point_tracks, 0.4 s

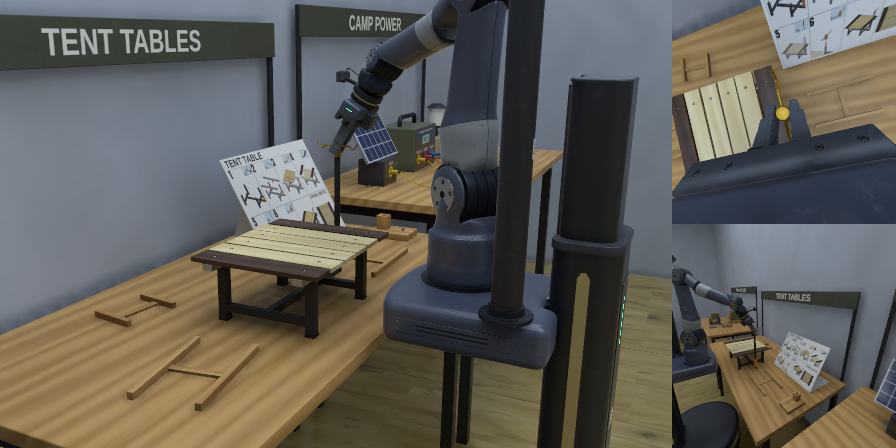R 3 -173 1613, -46 78 43, 44 -22 87, 17. Base. Camera 563, 0 -97 -26
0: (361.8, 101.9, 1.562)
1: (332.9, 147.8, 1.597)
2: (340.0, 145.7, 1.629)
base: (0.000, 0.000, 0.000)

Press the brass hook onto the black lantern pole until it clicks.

0: (361.8, 103.1, 1.562)
1: (333.9, 148.7, 1.602)
2: (339.0, 147.1, 1.626)
